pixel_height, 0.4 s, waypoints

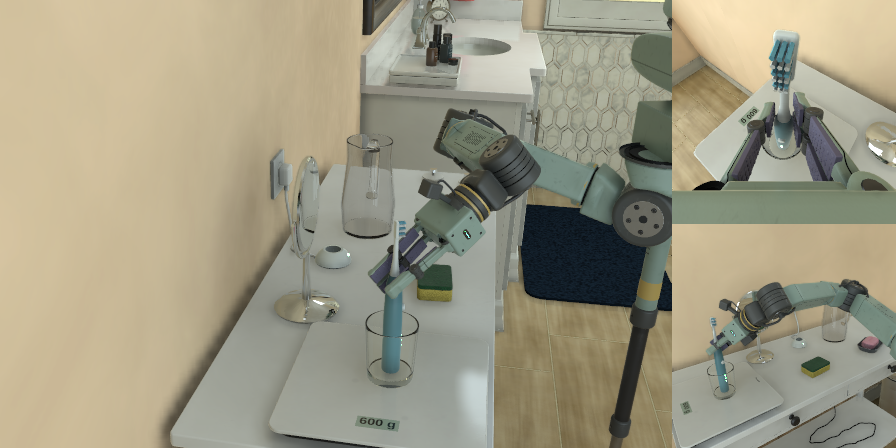R 86 518 994, -71 60 -36, -45 -1 89, 22. Camera 705, 0 40 92, 100 -1 0

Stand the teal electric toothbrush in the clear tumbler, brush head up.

R390280187500500500515
